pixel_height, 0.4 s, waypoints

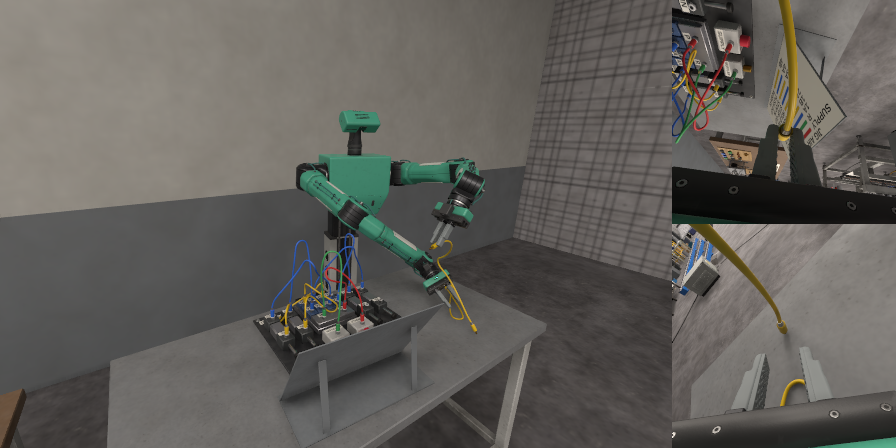R 459 630 1074, 43 48 -77, -86 48 -18, 32. L 316 326 913, -49 81 -32, 54 0 -84, 12. Base. Camera 706, 0 29 96, 100 -1 0

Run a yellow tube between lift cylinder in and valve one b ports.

R458308062501500500500 L436241381500500500488 B500500500
